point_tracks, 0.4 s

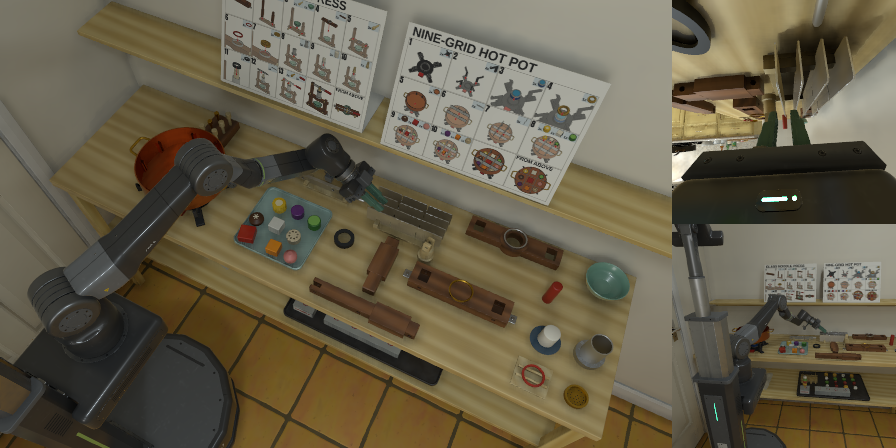R 127 -57 1498, 71 63 32, 45 -75 48, 18. Base. Camera 1336, 0 -53 -85
0: (350.1, 175.0, 1.459)
1: (377.0, 207.8, 1.489)
2: (382.4, 198.0, 1.507)
base: (0.000, 0.000, 0.000)

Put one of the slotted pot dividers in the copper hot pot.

0: (361.6, 165.5, 1.485)
1: (389.9, 196.9, 1.507)
2: (395.1, 187.3, 1.525)
